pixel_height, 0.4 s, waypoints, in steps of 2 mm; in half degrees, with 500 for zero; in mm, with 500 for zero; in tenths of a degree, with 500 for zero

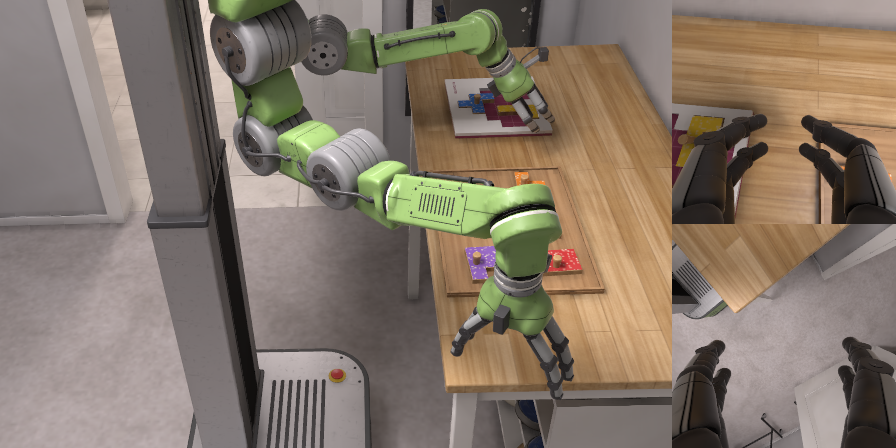R 206 855 742, 4 100 0, 82 -3 -57, 126, tips 18 -74 147, 18 74 147, -18 74 147, -18 -74 147. L 396 924 1485, 58 81 4, 6 1 -100, 37, tips 18 26 146, 18 -27 147, -18 -26 147, -18 26 147. Base. Camera 1923, -3 63 78, 100 4 0

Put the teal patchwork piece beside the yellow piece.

R510359534 L545139499499550500499t500499500i500500500m500500500r500500500 B500500500
